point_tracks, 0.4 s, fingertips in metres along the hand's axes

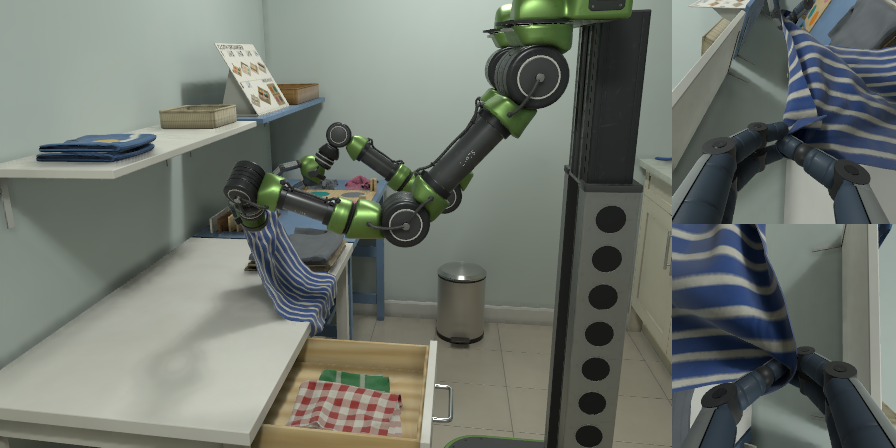R -180 -117 1695, -94 34 -8, -29 -90 -32, 0, tips 0 -5 145, 12 2 147, -12 3 147. L -235 -24 1457, -34 0 94, 46 87 17, 0, tips 0 2 141, 12 -5 144, -12 -5 144. Base. Camera 1451, -3 -96 -28
0: (311.9, 168.8, 1.705)
1: (273.9, 185.6, 1.698)
2: (271.6, 179.2, 1.691)
3 thumb: (0.000, -0.005, 0.145)
4 index: (0.012, 0.002, 0.147)
5 middle: (-0.012, 0.003, 0.147)
10: (250.2, 212.5, 1.345)
11: (242.3, 216.7, 1.459)
12: (238.4, 209.7, 1.456)
13 thumb: (0.000, 0.002, 0.141)
14 index: (0.012, -0.005, 0.144)
15 middle: (-0.012, -0.005, 0.144)
base: (0.000, 0.000, 0.000)

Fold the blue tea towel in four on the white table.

0: (300.4, 180.0, 1.717)
1: (263.6, 198.7, 1.715)
2: (261.0, 192.5, 1.709)
3 thumb: (0.000, 0.021, 0.129)
4 index: (0.012, -0.018, 0.135)
5 middle: (-0.012, -0.018, 0.135)
10: (236.7, 227.1, 1.361)
11: (231.2, 231.6, 1.476)
12: (226.9, 224.9, 1.473)
13 thumb: (0.000, -0.013, 0.132)
14 index: (0.012, 0.009, 0.137)
15 middle: (-0.012, 0.009, 0.137)
